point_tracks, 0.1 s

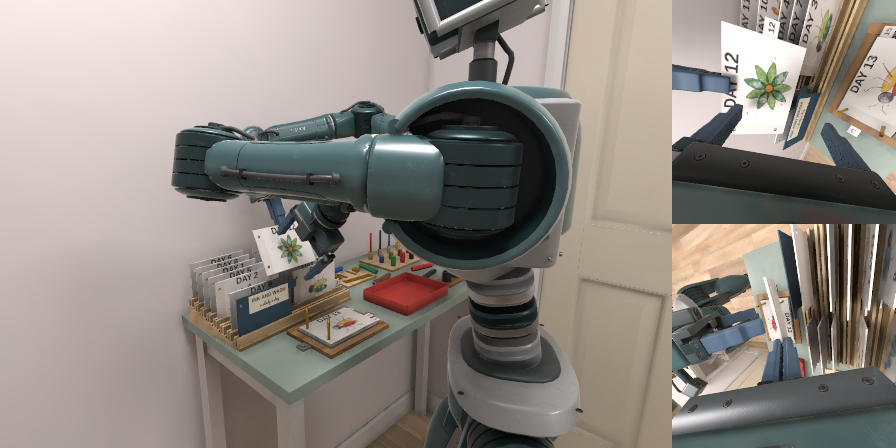R -129 0 937, 33 94 -8, -67 30 68, 2. L -87 62 874, -53 58 62, 52 80 -30, 110. Base. Camera 452, -1 -97 -23
0: (263.8, 175.3, 0.947)
1: (282.8, 221.5, 0.929)
2: (277.5, 224.2, 0.944)
10: (323.2, 219.0, 0.799)
11: (310.2, 276.2, 0.854)
12: (280.9, 227.5, 0.893)
base: (0.000, 0.000, 0.000)

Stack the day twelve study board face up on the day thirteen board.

0: (268.2, 178.9, 0.969)
1: (290.3, 221.4, 0.943)
2: (285.7, 224.8, 0.956)
10: (321.2, 217.9, 0.799)
11: (302.8, 270.4, 0.864)
12: (277.3, 218.4, 0.891)
